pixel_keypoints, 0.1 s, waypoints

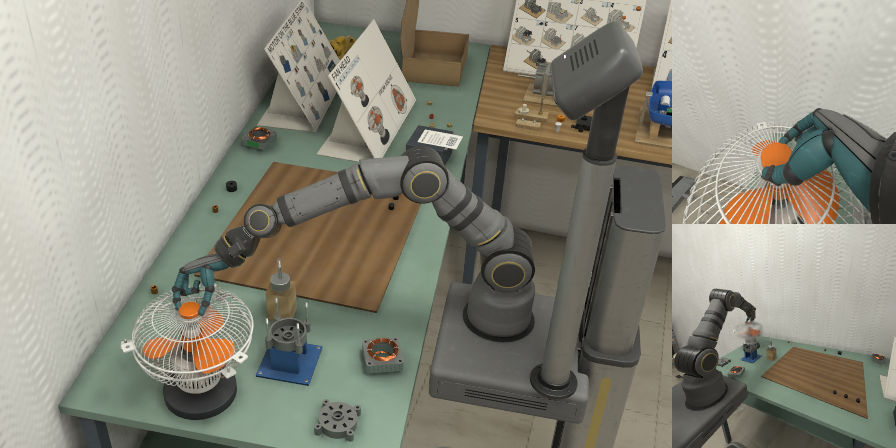R -280 157 1592, -21 98 -8, -95 -18 27, 24, tips 12 12 105, 12 60 105, 6 37 53. Base. Camera 1297, -1 -81 -59

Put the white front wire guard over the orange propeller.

R369530500359623501346618499t502527494i504475492m500500500 B500500500
